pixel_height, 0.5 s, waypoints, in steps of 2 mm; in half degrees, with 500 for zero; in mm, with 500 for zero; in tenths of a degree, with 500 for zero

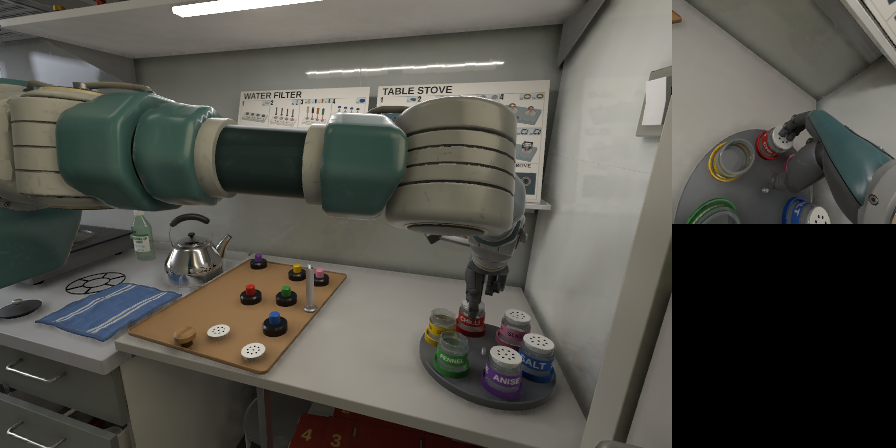R 289 345 616, 0 100 1, 40 0 92, 59, tips 15 10 124, 24 83 125, 6 84 126, -10 40 66, -21 39 60. Base. Camera 1303, 0 27 96, 100 0 0

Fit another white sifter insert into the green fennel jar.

R437289495499483500499t500499500i500500501m500499500r500500500l500500500 B501500500
